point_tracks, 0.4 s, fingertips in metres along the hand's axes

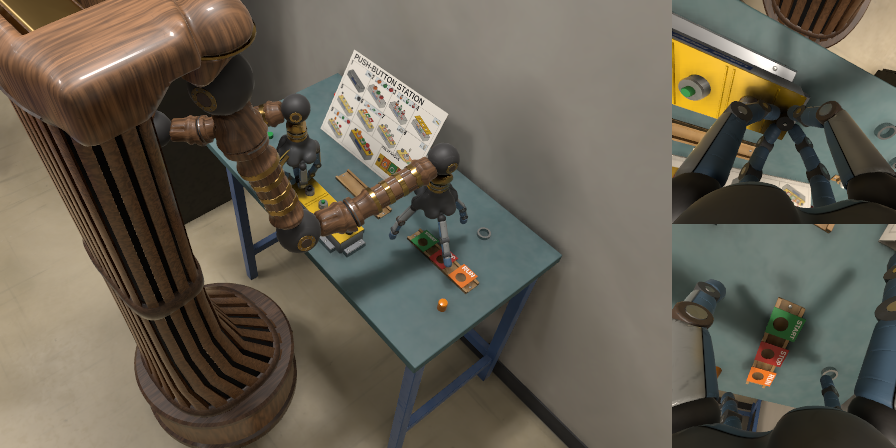R 271 9 1753, -1 62 78, 96 -20 17, 195, tips 0 -110 179, 146 0 157, 0 109 179, -143 0 160. L -116 -144 1883, -2 62 78, -96 22 -19, 22, tips 0 21 179, 22 0 179, 0 -21 179, -23 0 180. Base. Camera 1458, 1 -62 -78
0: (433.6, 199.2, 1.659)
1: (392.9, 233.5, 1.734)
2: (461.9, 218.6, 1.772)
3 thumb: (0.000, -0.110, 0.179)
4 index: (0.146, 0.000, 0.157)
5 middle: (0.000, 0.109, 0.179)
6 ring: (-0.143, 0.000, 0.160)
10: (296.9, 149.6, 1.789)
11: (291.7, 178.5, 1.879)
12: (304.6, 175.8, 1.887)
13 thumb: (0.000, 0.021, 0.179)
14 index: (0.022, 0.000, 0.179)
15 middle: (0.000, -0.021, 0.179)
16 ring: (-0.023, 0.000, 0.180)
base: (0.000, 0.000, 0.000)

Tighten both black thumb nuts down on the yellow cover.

0: (433.5, 199.2, 1.659)
1: (392.8, 233.5, 1.734)
2: (461.9, 218.5, 1.772)
4 index: (0.145, 0.000, 0.158)
5 middle: (0.000, 0.110, 0.179)
6 ring: (-0.147, 0.000, 0.156)
10: (296.9, 149.8, 1.789)
11: (292.0, 177.2, 1.883)
12: (304.3, 177.3, 1.884)
13 thumb: (0.000, 0.018, 0.179)
14 index: (0.017, 0.000, 0.178)
15 middle: (0.000, -0.017, 0.179)
16 ring: (-0.018, 0.000, 0.179)
